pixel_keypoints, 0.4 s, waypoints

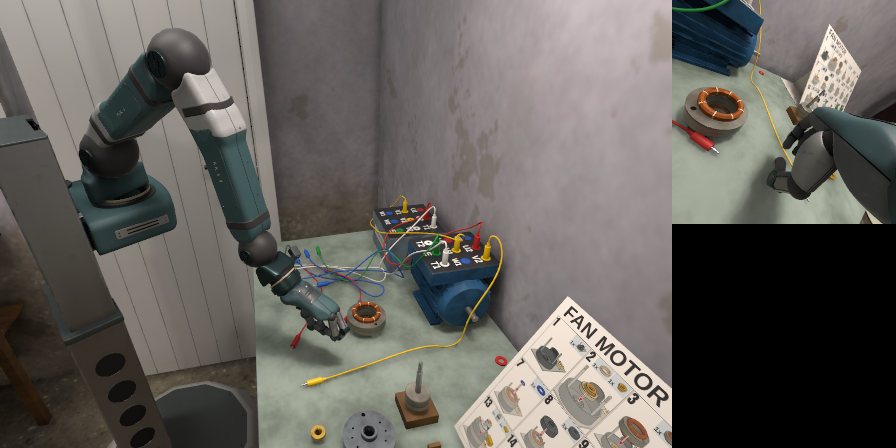R -16 235 822, 17 86 48, 82 15 -55, 9, tips 18 30 106, 18 63 108, 6 44 74. Base. Camera 657, -3 -87 -49

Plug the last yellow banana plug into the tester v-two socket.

R442683385458730417466749401t500500500i500500500m500500501
